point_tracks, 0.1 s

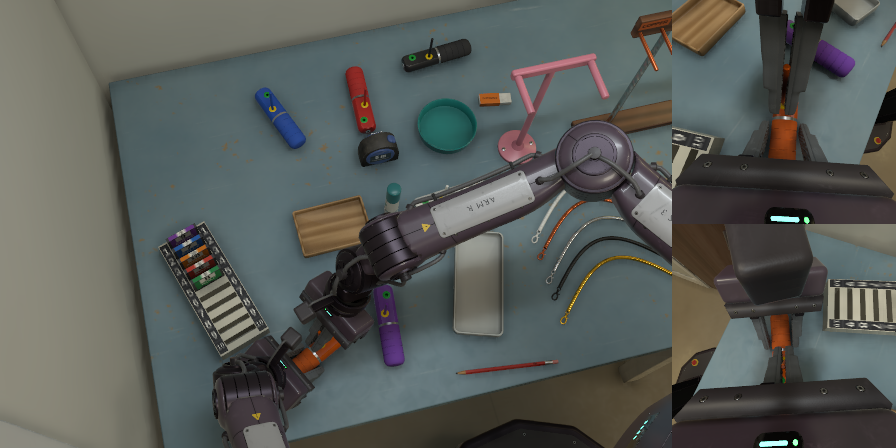R -33 190 1280, -35 62 70, -65 -70 29, 4. L -50 230 1320, 44 -4 89, 65 70 -29, 42. Base. Camera 1326, 0 -37 -93
0: (341.3, 299.7, 1.196)
1: (319.6, 345.6, 1.277)
2: (310.1, 334.6, 1.284)
10: (268.2, 375.4, 1.212)
11: (317.4, 374.3, 1.311)
12: (293.7, 346.5, 1.329)
base: (0.000, 0.000, 0.000)

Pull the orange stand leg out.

0: (341.5, 299.7, 1.196)
1: (318.9, 344.7, 1.277)
2: (311.0, 335.5, 1.283)
10: (268.2, 375.4, 1.213)
11: (319.0, 376.0, 1.310)
12: (292.4, 344.7, 1.330)
